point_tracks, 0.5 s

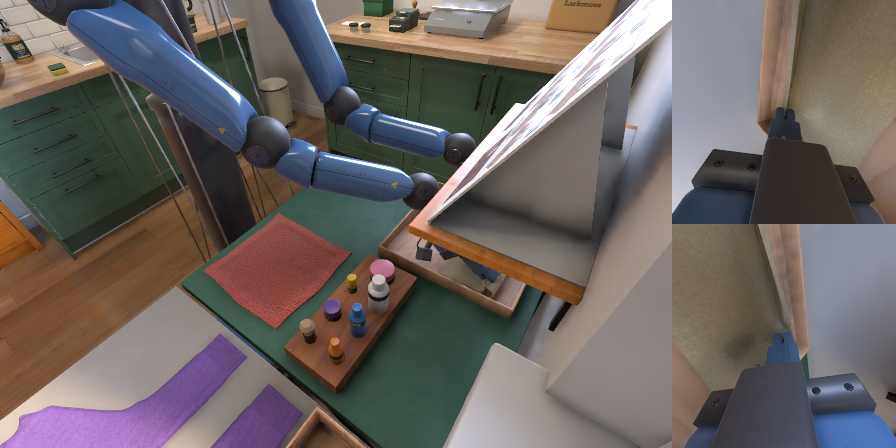R 313 105 705, 65 76 7, 46 -31 -83, 3. L 428 -3 812, 65 76 7, -46 31 83, 3. Base. Camera 608, -7 -73 -68
0: (451.3, 229.6, 0.697)
1: (483.3, 275.0, 0.714)
2: (492.5, 272.9, 0.696)
10: (485.0, 182.8, 0.804)
11: (512.0, 223.3, 0.822)
12: (520.6, 220.3, 0.803)
base: (0.000, 0.000, 0.000)

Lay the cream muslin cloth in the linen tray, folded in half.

0: (456.4, 234.3, 0.694)
1: (485.1, 280.5, 0.719)
2: (502.0, 276.8, 0.685)
10: (489.3, 186.4, 0.802)
11: (512.9, 227.9, 0.829)
12: (529.5, 222.2, 0.792)
